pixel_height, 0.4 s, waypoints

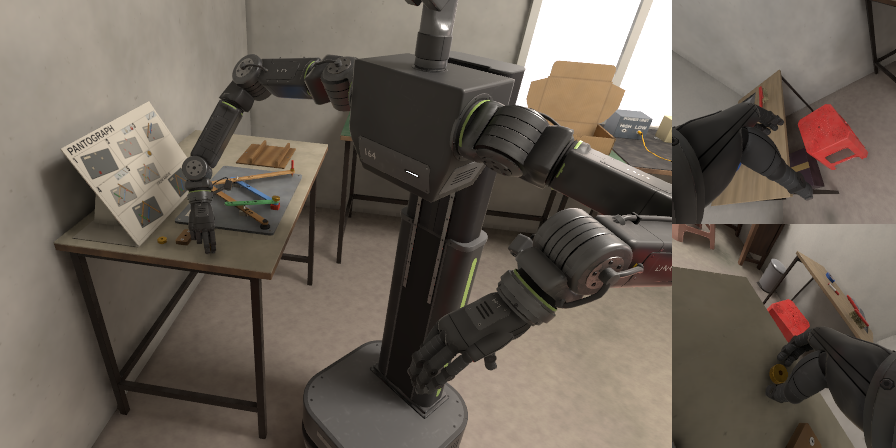R -300 684 978, 0 100 0, 27 0 -96, 35, tips 13 15 105, 20 63 105, 5 63 105, -9 34 55, -18 33 50. L 169 421 366, 0 100 0, 98 0 19, 81, tips 13 10 103, 18 -89 104, 3 -90 105, -11 -90 102, -24 -88 86. Base. Camera 699, 3 52 85, 100 -6 0

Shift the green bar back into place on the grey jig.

R207224074500483500499t500500500i500501500r500500500l500500500 L453366278 B500500500
